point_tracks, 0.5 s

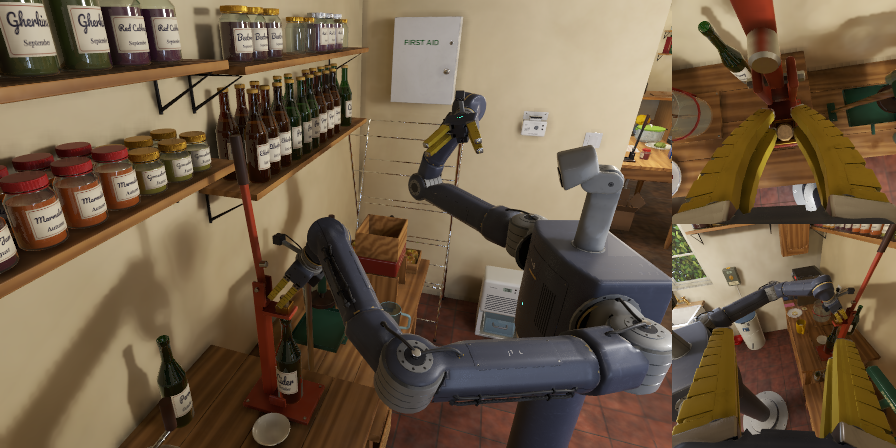R 317 -205 1131, -41 66 -63, -85 -2 53, 110. L -143 184 1052, -54 64 55, 37 -41 84, 20. Camera 975, 0 -90 -43
0: (459.9, 126.0, 1.207)
1: (474.9, 146.4, 1.097)
2: (427.5, 149.9, 1.165)
10: (302.6, 267.9, 0.986)
11: (282.8, 290.9, 1.068)
12: (275.3, 299.5, 1.035)

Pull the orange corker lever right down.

0: (459.9, 126.0, 1.207)
1: (474.8, 146.4, 1.097)
2: (427.5, 149.9, 1.165)
10: (303.2, 267.1, 0.984)
11: (285.6, 288.0, 1.075)
12: (273.9, 301.4, 1.024)
